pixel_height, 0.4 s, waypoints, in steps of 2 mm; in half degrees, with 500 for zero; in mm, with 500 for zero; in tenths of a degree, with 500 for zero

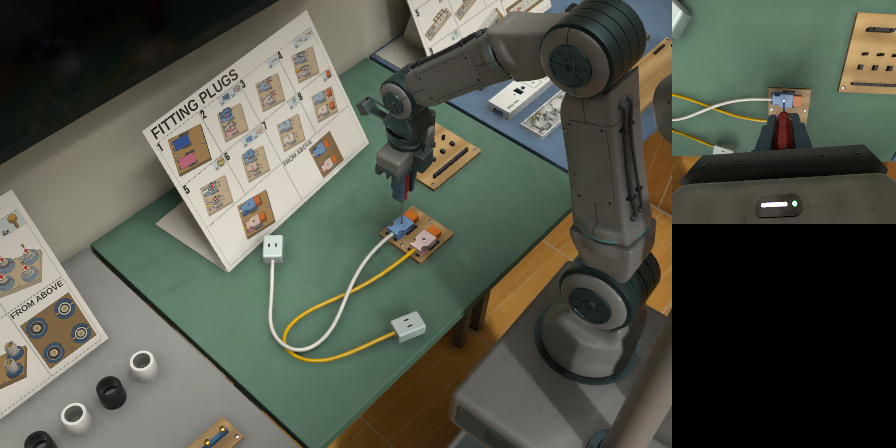R 93 1052 978, 0 100 1, 60 -1 80, 20. Base. Camera 1932, -2 76 65, 100 2 0

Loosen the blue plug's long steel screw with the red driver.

R403188440500615501494 B500500500
